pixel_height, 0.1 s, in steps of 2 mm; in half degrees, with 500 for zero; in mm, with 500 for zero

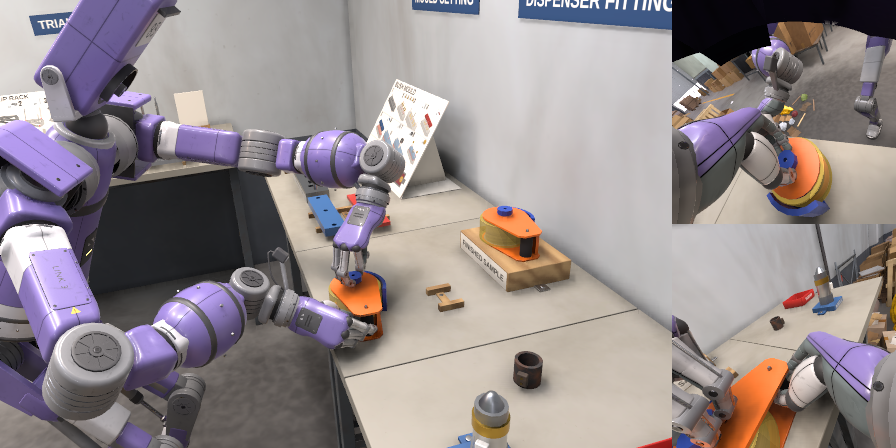R 7 566 784, 67 55 50, 60 0 -80, 8, tips 15 30 124, 15 62 125, 7 45 62, -10 43 56. L -9 512 872, 0 100 0, 56 0 83, 24, tips 15 -27 124, 24 -66 125, 7 -65 125, -10 -43 56. Camera 1390, -3 42 91, 100 8 0

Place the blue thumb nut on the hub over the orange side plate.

R365324412500500500492t503522492i504479492m500500500r500500500 L353274438500494500501t500501500i500499500m500499500r500500500
